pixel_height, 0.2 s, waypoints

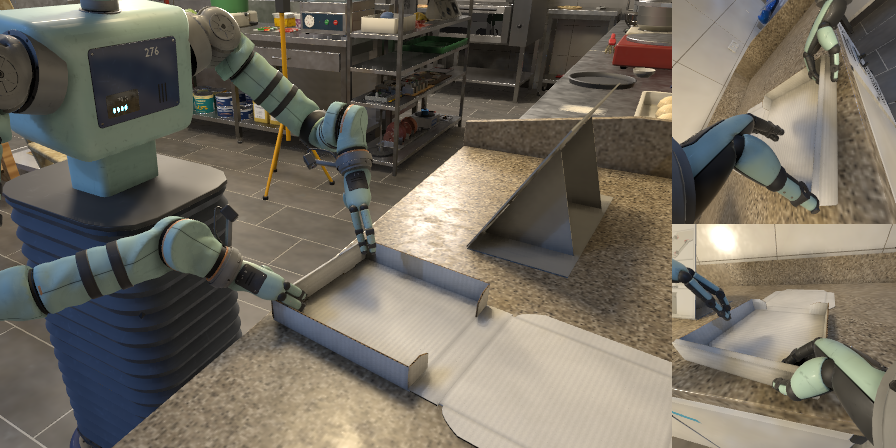R -78 494 722, 41 69 59, 76 9 -64, 5, tips 13 38 103, 18 55 104, 4 57 102. L 41 442 824, 15 99 -2, -13 4 99, 81, tips 13 10 103, 18 -89 104, 4 -90 105. Base. Camera 516, -1 45 89, 100 1 0

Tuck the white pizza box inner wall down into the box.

R291293021500500500495t502510496i499490497m500498499 L341236065487490508500t500500500i500501500m499500500 B500500500
